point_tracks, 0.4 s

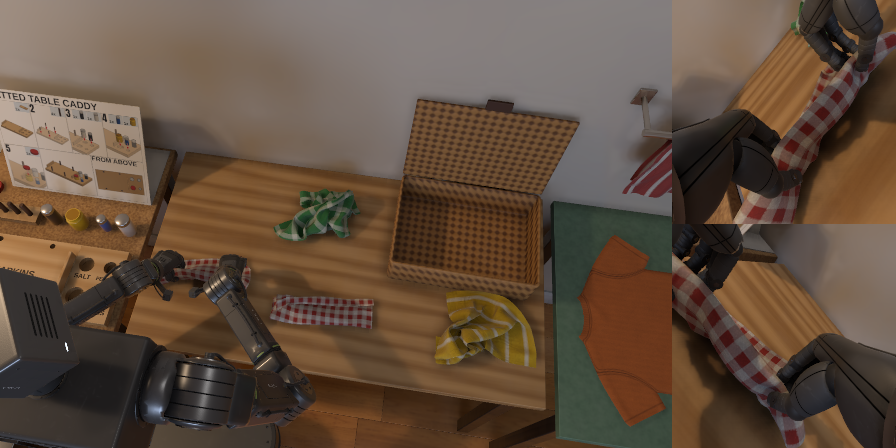R -278 138 1470, -1 46 89, -6 -89 45, 2, tips 13 29 104, 17 44 105, 4 43 105, -11 39 103, -24 64 92. L -417 131 1473, -1 46 89, -42 81 -42, 4, tips 14 -26 104, 17 -44 105, 4 -41 105, -11 -41 103, -23 -40 92. Base. Camera 1420, 1 -45 -89
0: (222.1, 257.1, 1.364)
1: (229.8, 279.3, 1.465)
2: (230.0, 271.4, 1.476)
3: (0.013, 0.029, 0.104)
4: (0.017, 0.044, 0.105)
5: (0.004, 0.043, 0.105)
6: (-0.011, 0.039, 0.103)
7: (-0.024, 0.064, 0.092)
10: (165.5, 254.3, 1.366)
11: (175.0, 276.6, 1.468)
12: (179.9, 268.8, 1.478)
13: (0.014, -0.026, 0.104)
14: (0.017, -0.044, 0.105)
15: (0.004, -0.041, 0.105)
16: (-0.011, -0.041, 0.103)
17: (-0.023, -0.040, 0.092)
base: (0.000, 0.000, 0.000)

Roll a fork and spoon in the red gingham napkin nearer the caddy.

0: (222.0, 257.0, 1.363)
1: (229.8, 278.9, 1.465)
2: (229.9, 271.7, 1.474)
3: (0.013, 0.032, 0.103)
4: (0.017, 0.040, 0.104)
5: (0.004, 0.043, 0.104)
6: (-0.010, 0.039, 0.102)
7: (-0.024, 0.063, 0.092)
10: (165.4, 254.0, 1.365)
11: (175.4, 275.7, 1.467)
12: (179.4, 269.3, 1.476)
13: (0.014, -0.032, 0.103)
14: (0.017, -0.043, 0.105)
15: (0.004, -0.040, 0.105)
16: (-0.011, -0.039, 0.102)
